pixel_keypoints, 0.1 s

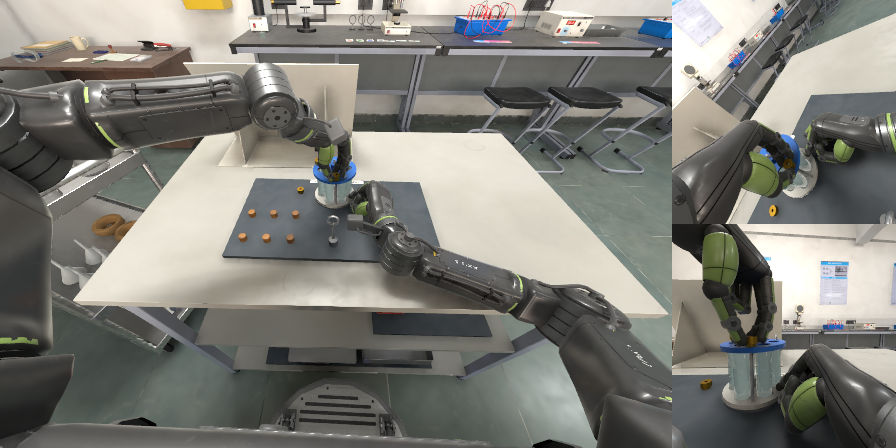R 42 -67 598, -52 -9 85, 35 -93 11, 0, tips 21 44 81, 17 51 125, 6 43 74, -10 41 66, -22 39 60. L -2 -112 521, 5 62 78, -64 62 -45, 8, tips 15 -34 124, 24 -59 126, 6 -56 125, -10 -42 56, -22 -41 51. Base. Head 2 48. Camera 1274, 0 -67 -74

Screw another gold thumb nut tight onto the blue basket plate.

R547461510513469507517454509t500500500i499501499m500500500r500499501l500500501 L493345508495425510502420496t500487496i498508497m500506497r500500500l501501501 B500500500
